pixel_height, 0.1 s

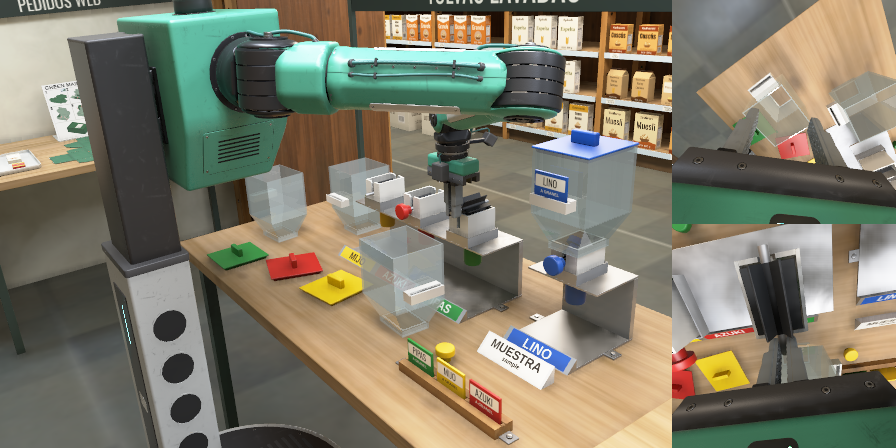R 214 492 1300, 0 100 0, 54 0 -84, 7. L -206 349 1862, 1 100 0, 98 -1 -19, 60. Base. Camera 710, -3 36 93, 100 8 0

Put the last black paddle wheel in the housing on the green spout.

R453218200500500500493 L273108361 B500500500
